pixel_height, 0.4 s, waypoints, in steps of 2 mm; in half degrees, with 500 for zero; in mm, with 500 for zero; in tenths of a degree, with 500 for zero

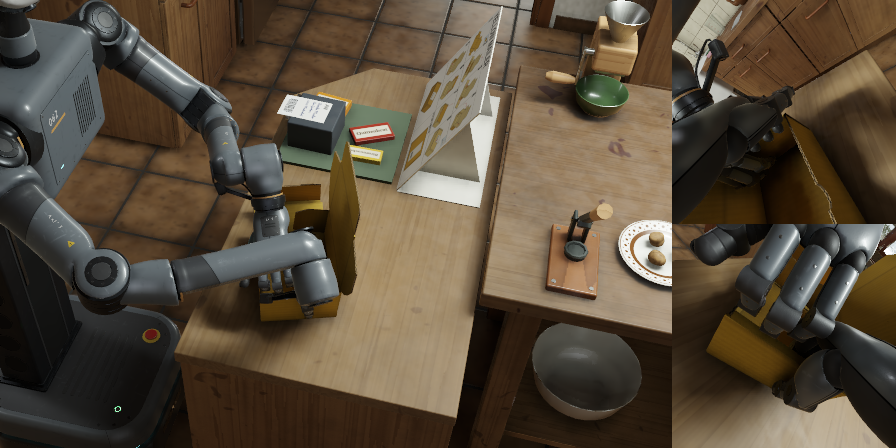R 2 1349 1081, 4 100 -1, -2 1 100, 4, tips 16 38 123, 24 57 124, 6 59 123, -14 61 120. L -73 1302 1129, 12 99 3, -12 -2 99, 0, tips 66 -95 80, 27 -81 105, 6 -85 111, -16 -79 106. Base. Camera 2179, 3 72 70, 100 -4 0

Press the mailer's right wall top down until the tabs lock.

R308309413501500500496t504512496i500495498m500495498r500498500 L271276430501499500500t500500499i500500500m500500500r500500500
